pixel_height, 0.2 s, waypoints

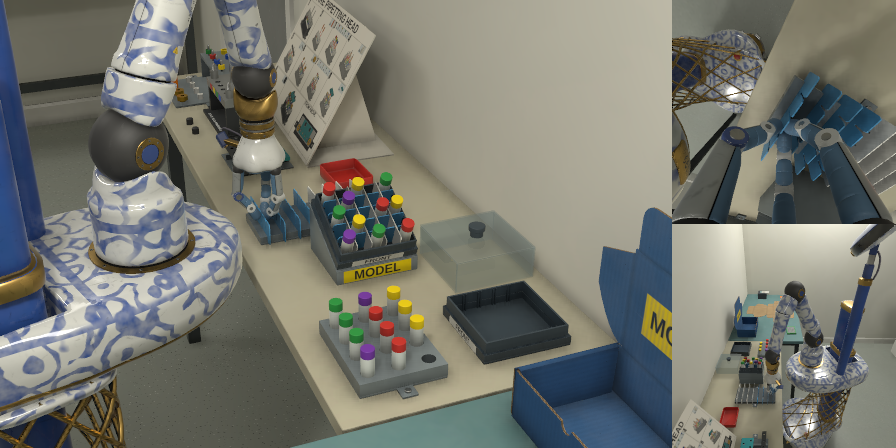R -146 773 1514, 0 100 -1, 94 0 34, 3, tips 0 -11 147, 7 5 148, -8 5 147. Base. Camera 818, -1 47 88, 100 2 0

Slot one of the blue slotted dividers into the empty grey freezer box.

R261210045500500500497t500512495i490494492m514492493 B500500500
